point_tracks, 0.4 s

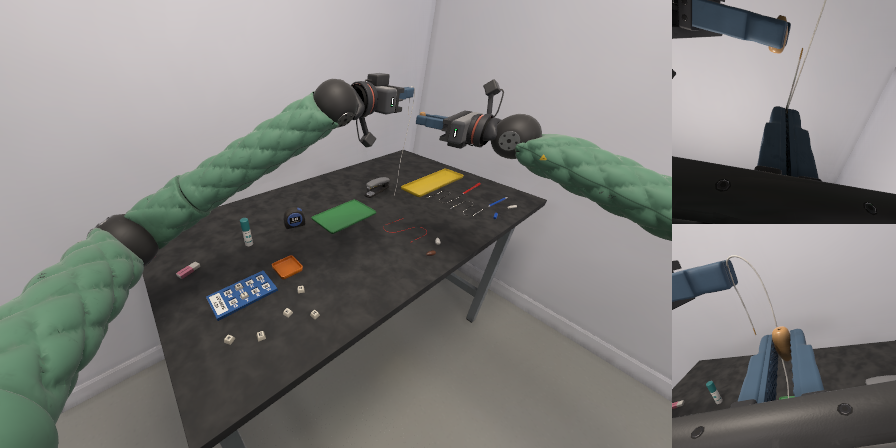R 217 -259 694, -72 -39 57, 69 -41 59, 13. L 165 -305 651, 80 -34 49, -60 -45 67, 1. Camera 1388, 0 -83 -56
0: (471.3, 127.7, 0.625)
1: (419.3, 119.7, 0.684)
2: (426.1, 117.1, 0.703)
10: (367.4, 97.7, 0.592)
11: (402.5, 91.1, 0.658)
12: (409.3, 92.3, 0.644)

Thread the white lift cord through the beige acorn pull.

0: (471.2, 127.8, 0.625)
1: (420.7, 119.2, 0.688)
2: (424.7, 117.6, 0.700)
10: (367.4, 97.7, 0.592)
11: (402.0, 91.0, 0.659)
12: (409.8, 92.3, 0.643)
